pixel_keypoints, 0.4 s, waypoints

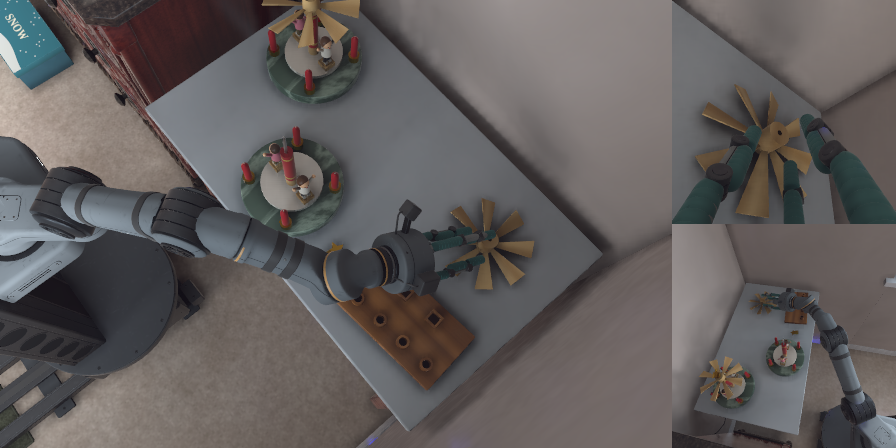R 252 33 1028, 85 -16 50, 40 -41 -82, 51. Camera 1051, 0 -31 -95

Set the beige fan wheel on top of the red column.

R602539519
